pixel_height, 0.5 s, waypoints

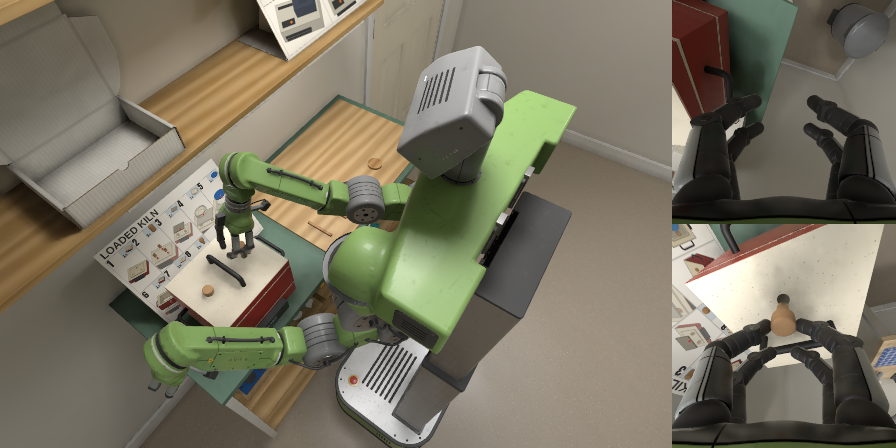R -296 864 527, -27 94 -21, 61 0 -79, 23, tips 18 -20 147, 18 20 147, -18 16 146, -18 -17 146. L -395 906 235, -36 93 12, -31 0 -95, 49, tips 19 33 147, 18 -33 146, -18 -32 146, -18 33 147. Base. Camera 1116, -3 82 57, 100 3 0

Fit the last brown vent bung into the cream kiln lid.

R233246252500500500485t500504499i500496499m500500500r500500500 L175366209500500500501t500500500i500500500m500500500r500500500 B500500500
